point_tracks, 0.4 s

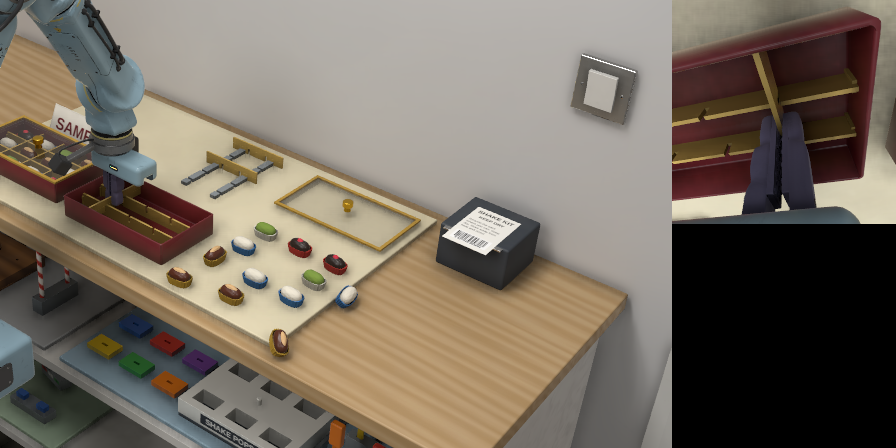R -355 -46 1750, -8 84 53, -80 -37 46, 2. Camera 1850, 8 -84 -54
0: (110.6, 127.5, 1.686)
1: (117.6, 196.8, 1.745)
2: (107.8, 191.9, 1.755)

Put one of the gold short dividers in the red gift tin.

0: (110.8, 129.0, 1.689)
1: (117.3, 198.1, 1.748)
2: (108.4, 193.6, 1.757)
